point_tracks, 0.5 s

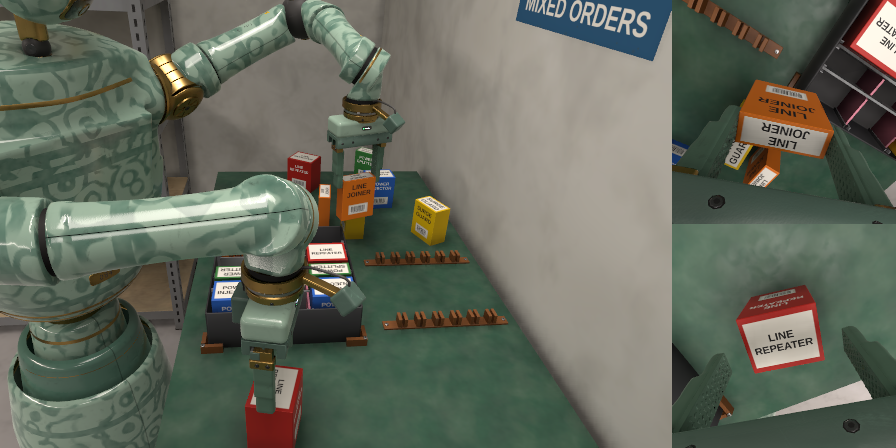R -72 173 576, -5 87 50, -11 49 -87, 92. L 40 -88 916, -4 86 51, -90 18 -38, 69. Base. Camera 558, 5 -87 -49
0: (273.8, 287.3, 0.517)
1: (284.2, 334.9, 0.625)
2: (264.0, 405.1, 0.528)
10: (360.1, 115.6, 0.855)
11: (335.0, 180.3, 0.899)
12: (376.1, 173.5, 0.933)
base: (0.000, 0.000, 0.000)

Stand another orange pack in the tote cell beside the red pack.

0: (273.7, 287.6, 0.516)
1: (284.1, 335.1, 0.624)
2: (263.9, 405.4, 0.528)
10: (329.7, 127.0, 0.794)
11: (303.5, 192.3, 0.848)
12: (350.1, 191.5, 0.860)
